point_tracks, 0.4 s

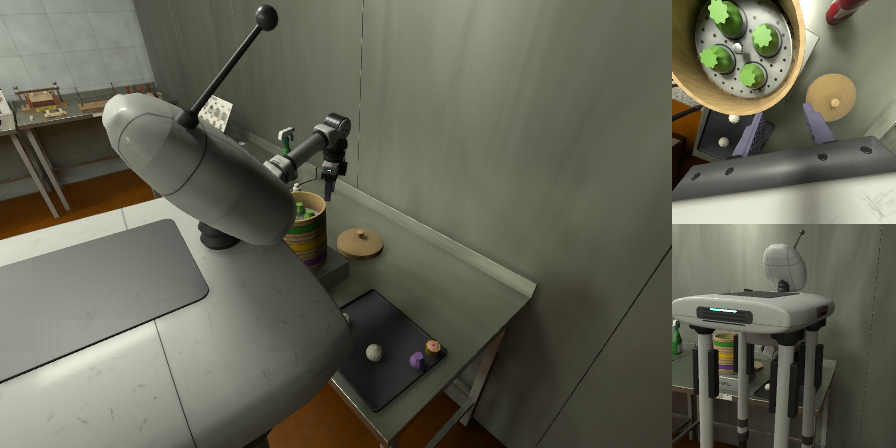R -22 -103 1129, -11 82 57, 19 -54 82, 53. Base. Camera 872, -1 -83 -56
0: (332.4, 158.2, 1.061)
1: (326.2, 197.1, 1.099)
2: (330.6, 186.8, 1.158)
base: (0.000, 0.000, 0.000)

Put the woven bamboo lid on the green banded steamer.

0: (340.6, 156.5, 1.080)
1: (332.2, 194.3, 1.120)
2: (337.5, 184.4, 1.179)
